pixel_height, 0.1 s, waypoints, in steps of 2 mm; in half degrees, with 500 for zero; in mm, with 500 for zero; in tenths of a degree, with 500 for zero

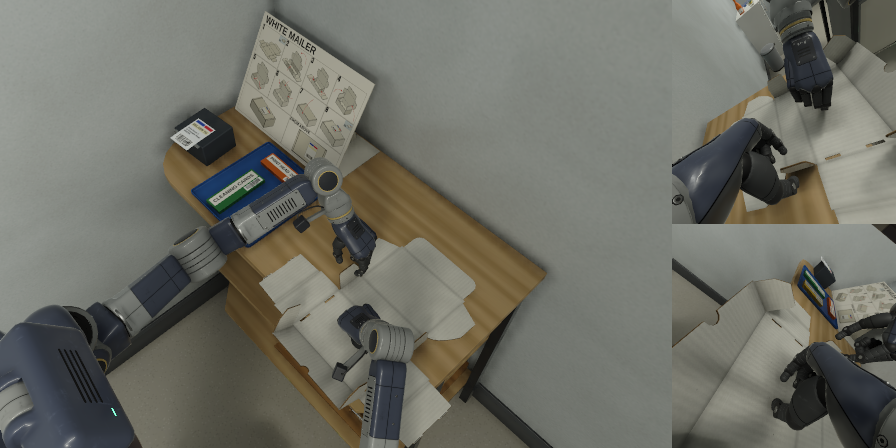R 45 1153 538, 12 99 9, -59 0 81, 15, tips 13 25 123, 15 66 124, 7 43 73, -10 40 65, -21 39 58. L 29 1092 693, -12 99 1, -79 -10 61, 21, tips 15 -22 124, 15 -72 125, 6 -44 74, -10 -40 66, -21 -39 59. Base. Camera 2019, 0 80 60, 100 0 0

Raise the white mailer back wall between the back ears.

R355344423497501501508t502495502i500507502m500500500r500500500l500500499 L351270450500502500492t500494500i500506500m500500500r500500499l500500500 B500499500
